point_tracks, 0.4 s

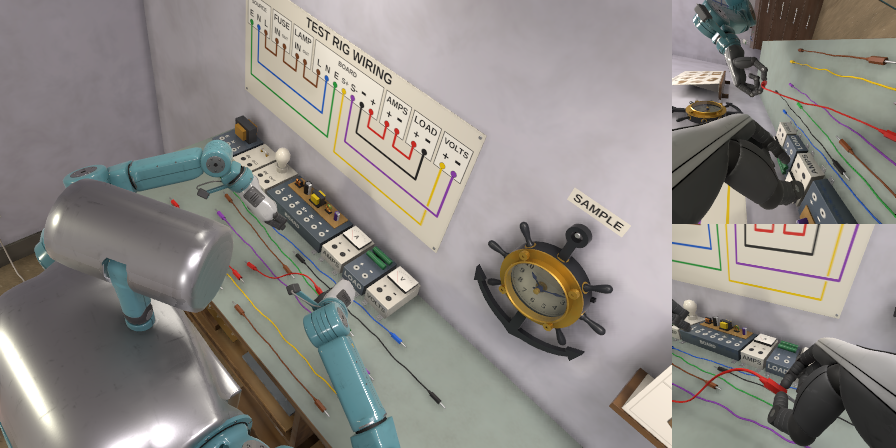R -30 166 1190, -43 21 88, 75 -46 47, 1, tips 17 35 106, 18 57 108, 6 44 65. L -147 -10 1309, 31 32 90, -66 -61 44, 16, tips 15 -25 124, 15 -68 125, 6 -43 74. Base. Camera 1136, 13 -67 -73
0: (345.6, 291.4, 1.085)
1: (318.4, 298.9, 1.185)
2: (325.3, 294.1, 1.195)
3: (0.017, 0.035, 0.106)
4: (0.018, 0.057, 0.108)
5: (0.006, 0.044, 0.065)
10: (253.8, 201.9, 1.201)
11: (271.1, 214.7, 1.316)
12: (279.9, 223.4, 1.301)
13: (0.015, -0.025, 0.124)
14: (0.015, -0.068, 0.125)
15: (0.006, -0.043, 0.074)
base: (0.000, 0.000, 0.000)

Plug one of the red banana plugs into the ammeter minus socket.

0: (362.6, 293.7, 1.058)
1: (326.2, 287.4, 1.153)
2: (333.3, 282.7, 1.162)
3: (0.018, 0.038, 0.105)
4: (0.019, 0.054, 0.106)
5: (0.006, 0.045, 0.065)
10: (251.7, 213.0, 1.185)
11: (269.4, 224.9, 1.300)
12: (278.2, 233.9, 1.285)
14: (0.015, -0.069, 0.125)
